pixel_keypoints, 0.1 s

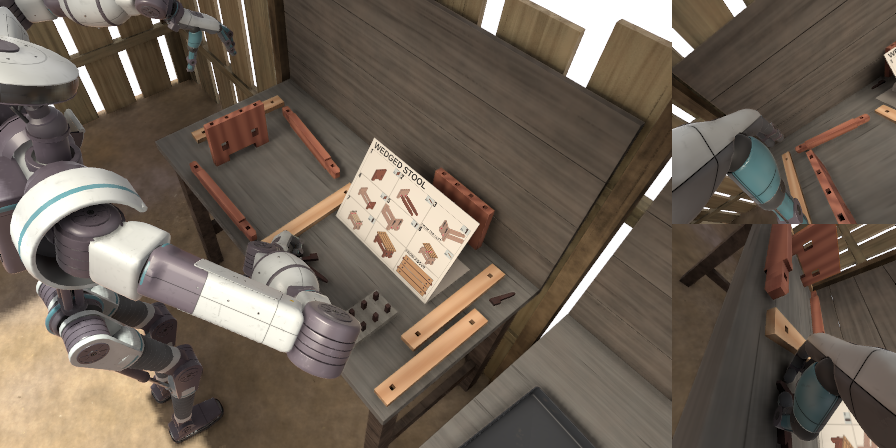R -105 109 1582, 57 44 69, -12 -79 60, 7, tips 24 39 133, 26 79 134, 9 54 93. L -382 -510 1561, 0 61 80, -79 49 -37, 119, tips 21 14 152, 30 -130 154, 6 -130 154. Base. Camera 1323, 0 -61 -79

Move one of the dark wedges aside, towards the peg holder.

R440529502466556503465550499t500502500i500498501m500500500 L367197500 B500500500
